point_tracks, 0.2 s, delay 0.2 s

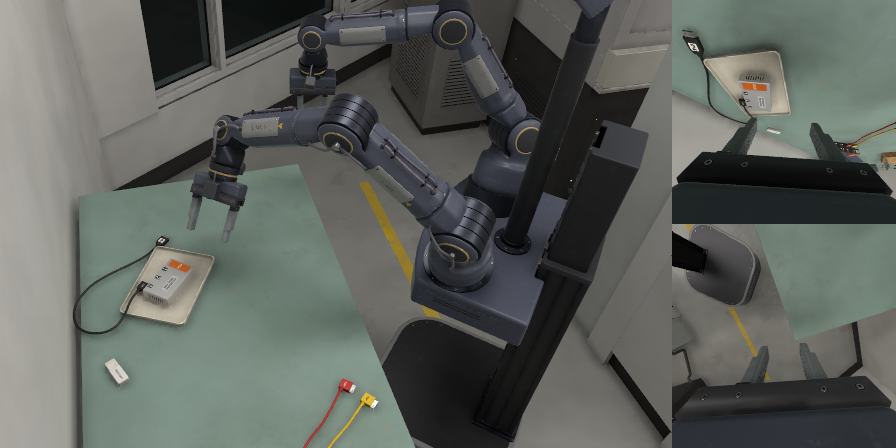R -62 -278 1563, -5 72 70, -100 -1 -6, 44. L -282 15 1360, -28 95 16, 91 31 -26, 76. Camera 1109, 5 -72 -69
0: (311.8, 71.7, 1.479)
1: (323.2, 113.9, 1.565)
2: (298.1, 113.4, 1.560)
10: (221.1, 177.7, 1.341)
11: (226.3, 236.5, 1.348)
12: (189.1, 222.9, 1.373)

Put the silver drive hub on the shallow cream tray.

done
